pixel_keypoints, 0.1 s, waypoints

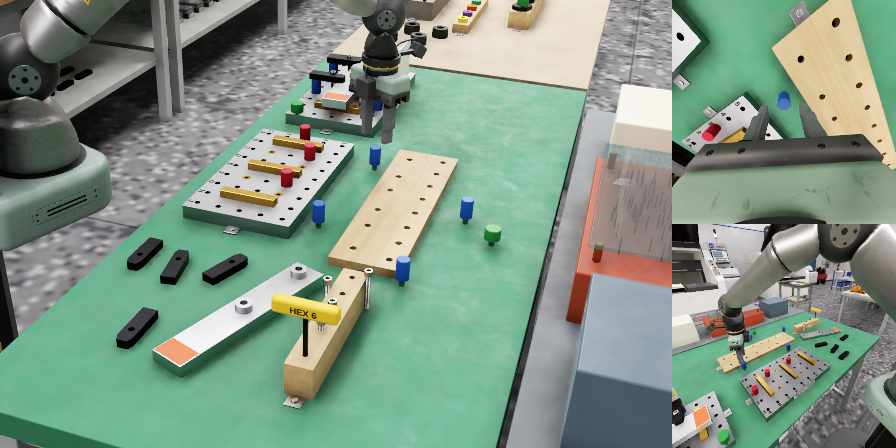R 76 -171 1604, -3 87 50, 66 39 -64, 44. Base. Camera 1547, 3 -87 -50

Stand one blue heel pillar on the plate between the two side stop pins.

R543273501528357501551373501 B500500500
